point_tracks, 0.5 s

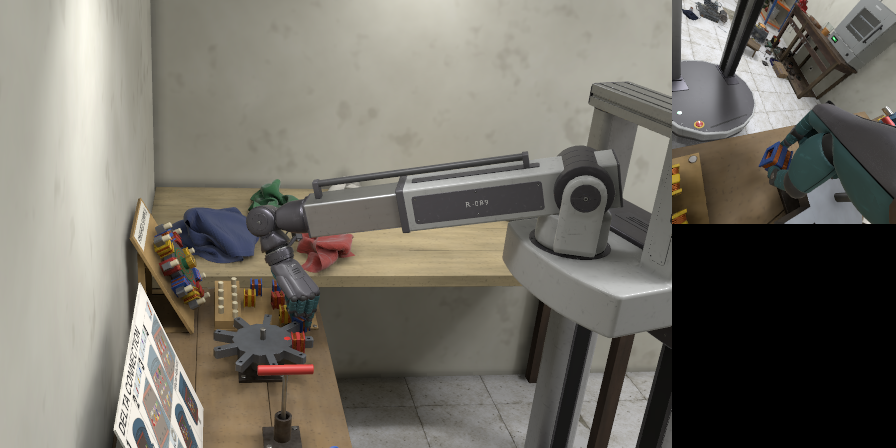R -75 208 1803, -7 91 40, 74 32 -60, 9, tips 15 25 122, 16 66 123, 7 33 70, -8 29 65, -17 31 57. Base. Camera 986, 7 -91 -40
0: (303.7, 269.2, 1.755)
1: (296.1, 315.5, 1.812)
2: (305.6, 320.7, 1.794)
3: (0.015, 0.025, 0.122)
4: (0.016, 0.066, 0.123)
5: (0.007, 0.033, 0.070)
6: (-0.008, 0.029, 0.065)
7: (-0.017, 0.031, 0.057)
base: (0.000, 0.000, 0.000)

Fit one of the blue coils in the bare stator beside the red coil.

0: (292.2, 273.7, 1.731)
1: (286.2, 321.6, 1.784)
2: (292.7, 325.2, 1.772)
3: (0.016, 0.039, 0.118)
4: (0.017, 0.054, 0.121)
6: (-0.009, 0.029, 0.063)
7: (-0.016, 0.031, 0.057)
